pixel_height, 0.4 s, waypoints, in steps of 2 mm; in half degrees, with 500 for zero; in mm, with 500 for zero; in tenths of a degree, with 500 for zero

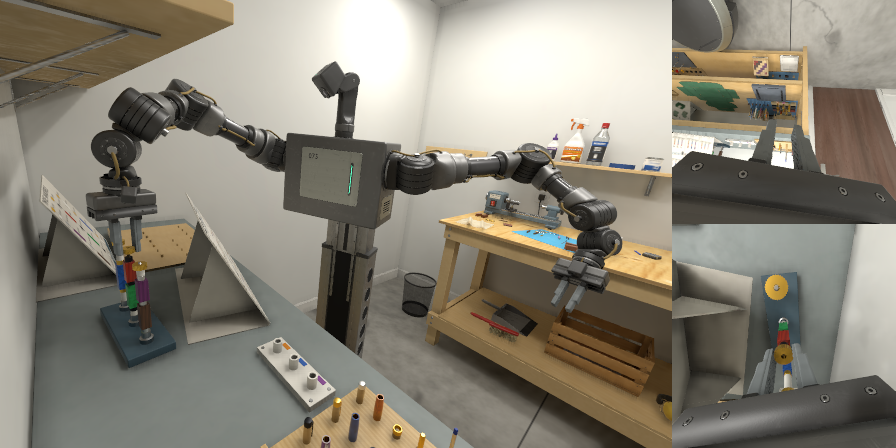R -426 270 612, 0 100 0, -58 -1 -81, 23. L 634 366 708, -55 74 -38, 51 -7 -86, 22. Base. Camera 1341, 3 28 96, 100 -9 0

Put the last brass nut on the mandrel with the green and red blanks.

R127250532500500500493 L562303487 B500500500
